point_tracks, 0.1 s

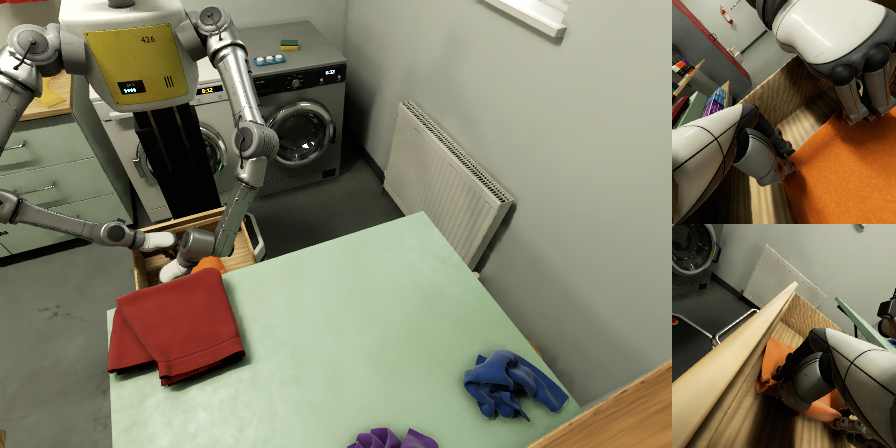R -563 108 1286, 7 62 78, 92 -34 19, 2, tips 16 36 135, 26 53 135, 7 55 137, -11 52 131. L -510 205 1206, 0 64 76, 92 -29 25, 2, tips 16 -37 134, 26 -54 136, 6 -55 138, -11 -52 132. Base. Camera 1748, 5 -66 -75
0: (159.2, 233.2, 1.192)
1: (171.4, 254.9, 1.284)
2: (177.5, 252.7, 1.288)
3: (0.016, 0.036, 0.135)
4: (0.026, 0.053, 0.135)
5: (0.007, 0.055, 0.137)
6: (-0.011, 0.052, 0.131)
10: (167.4, 265.0, 1.114)
11: (183.5, 284.3, 1.209)
12: (176.7, 286.5, 1.203)
13: (0.016, -0.037, 0.134)
14: (0.026, -0.054, 0.136)
15: (0.006, -0.055, 0.138)
16: (-0.011, -0.052, 0.132)
base: (0.000, 0.000, 0.000)

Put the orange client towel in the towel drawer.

0: (157.5, 235.1, 1.193)
1: (169.7, 256.6, 1.284)
2: (175.4, 254.6, 1.288)
3: (0.022, 0.080, 0.111)
4: (0.018, 0.028, 0.122)
5: (0.005, 0.038, 0.128)
6: (-0.011, 0.051, 0.131)
10: (165.2, 267.1, 1.113)
11: (181.1, 286.4, 1.207)
12: (174.8, 288.4, 1.202)
13: (0.022, -0.081, 0.111)
14: (0.017, -0.028, 0.122)
15: (0.005, -0.038, 0.127)
